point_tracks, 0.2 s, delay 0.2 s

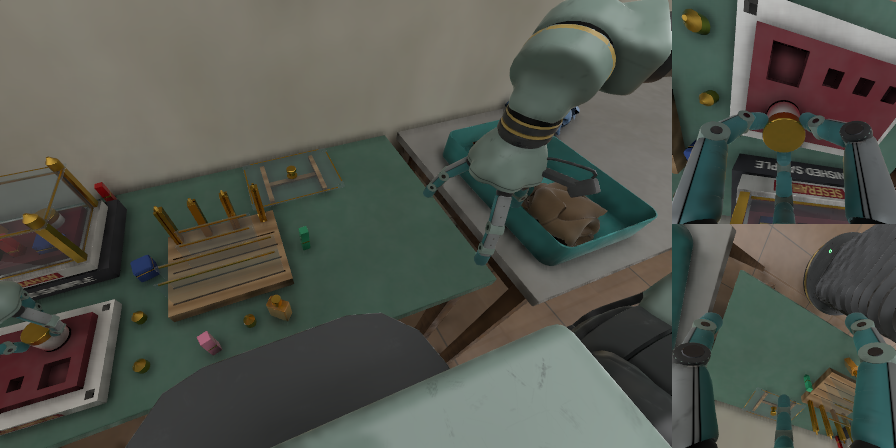R 224 -16 468, 0 62 78, -94 27 -21, 142, tips 0 -82 147, 71 41 147, -71 41 147. L -545 196 531, 0 63 78, -47 69 -55, 41, tips 0 28 146, 24 -14 146, -25 -15 146. Base. Camera 632, 0 -62 -79
0: (509.4, 152.8, 0.374)
1: (514.9, 200.4, 0.485)
2: (430.5, 226.8, 0.451)
3: (0.000, -0.082, 0.147)
4: (0.071, 0.041, 0.147)
5: (-0.071, 0.041, 0.147)
10: (-27.4, 303.0, 0.438)
11: (18.5, 345.5, 0.514)
12: (53.4, 315.6, 0.548)
13: (0.000, 0.028, 0.146)
14: (0.024, -0.014, 0.146)
15: (-0.025, -0.015, 0.146)
base: (0.000, 0.000, 0.000)

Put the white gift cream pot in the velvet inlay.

0: (509.5, 152.8, 0.374)
1: (514.9, 200.4, 0.485)
2: (430.5, 226.8, 0.451)
10: (-24.6, 304.4, 0.441)
11: (25.0, 342.6, 0.522)
12: (51.1, 320.1, 0.548)
13: (0.000, 0.014, 0.141)
14: (0.006, -0.005, 0.138)
15: (-0.006, -0.003, 0.137)
